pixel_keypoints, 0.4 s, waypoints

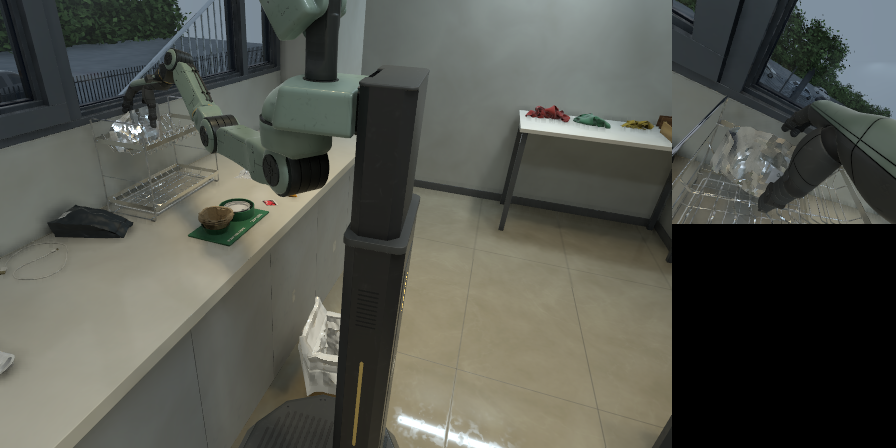R -677 -376 1496, -31 83 47, -81 -49 32, 111, tips 20 -9 148, 32 120 150, 8 123 151, -14 49 79. Base. Camera 1534, 4 -88 -47

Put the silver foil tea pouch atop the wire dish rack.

R307264484317328483290305486t500496499i499505498m500503499r500500501 B500500500
